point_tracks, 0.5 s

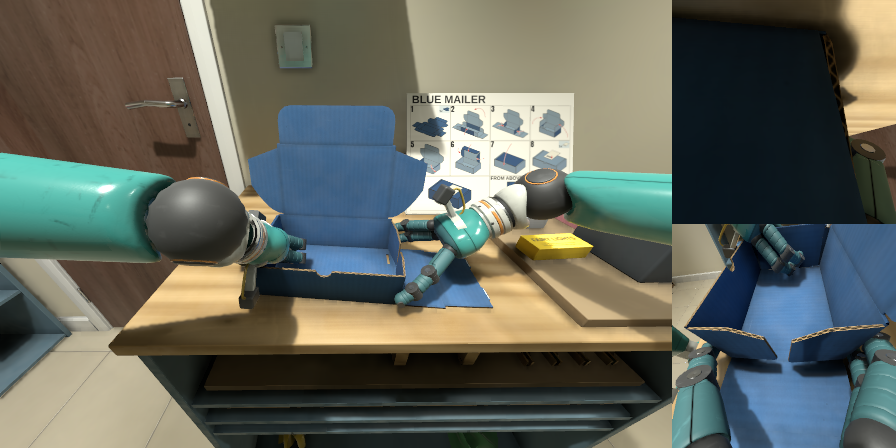R 94 65 380, -85 46 26, 1 -48 88, 126, tips 0 -80 143, 12 82 141, -12 76 145. L -109 53 417, 2 23 97, -100 -5 3, 10, tips 0 17 128, 12 -11 128, -12 -9 129. Base. Head 0 31. Camera 277, 0 -85 -52
0: (461.0, 229.4, 0.349)
1: (401.3, 293.7, 0.316)
2: (382.9, 238.0, 0.444)
3: (0.000, -0.080, 0.143)
4: (0.012, 0.082, 0.141)
5: (-0.012, 0.076, 0.145)
10: (251.9, 241.7, 0.300)
11: (268.4, 251.0, 0.417)
12: (284.1, 251.8, 0.417)
13: (0.000, 0.017, 0.128)
14: (0.012, -0.011, 0.128)
15: (-0.012, -0.009, 0.129)
base: (0.000, 0.000, 0.000)
head: (-0.002, 0.549)

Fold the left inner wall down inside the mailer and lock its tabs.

0: (459.5, 228.5, 0.351)
1: (400.2, 292.5, 0.318)
2: (382.0, 237.5, 0.446)
3: (0.000, -0.074, 0.145)
4: (0.012, 0.077, 0.144)
5: (-0.012, 0.070, 0.148)
10: (249.4, 248.2, 0.302)
11: (266.2, 253.3, 0.420)
12: (285.1, 254.2, 0.419)
13: (0.000, 0.021, 0.128)
14: (0.012, -0.015, 0.128)
15: (-0.012, -0.013, 0.129)
head: (0.000, 0.548)
